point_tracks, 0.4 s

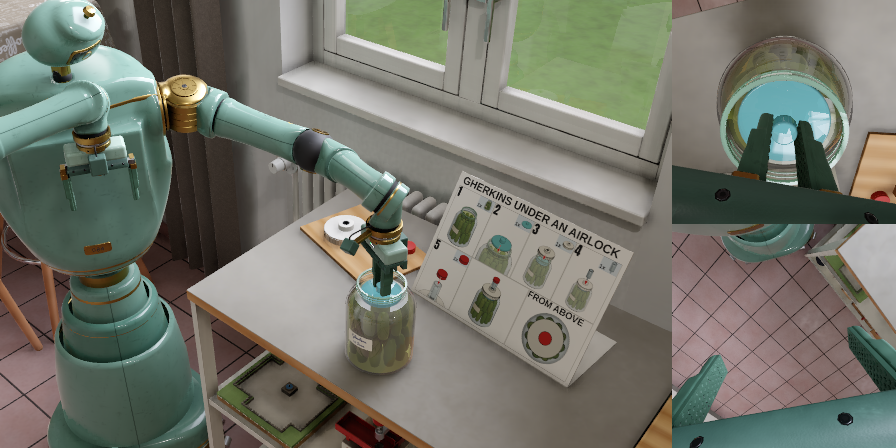R -459 -52 1565, 0 82 57, 94 -19 28, 110. L 91 121 1564, 0 82 57, -41 -52 75, 21. Base. Camera 1177, 0 -82 -57
0: (93.0, 143.9, 1.496)
1: (69.4, 202.9, 1.547)
2: (136.5, 191.2, 1.583)
10: (382.9, 235.0, 1.496)
11: (376.3, 278.4, 1.579)
12: (385.7, 290.3, 1.548)
base: (0.000, 0.000, 0.000)

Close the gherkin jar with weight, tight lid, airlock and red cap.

0: (92.9, 143.9, 1.496)
1: (69.3, 202.9, 1.547)
2: (136.4, 191.1, 1.583)
10: (382.7, 236.7, 1.497)
11: (377.3, 281.4, 1.577)
12: (384.4, 290.4, 1.554)
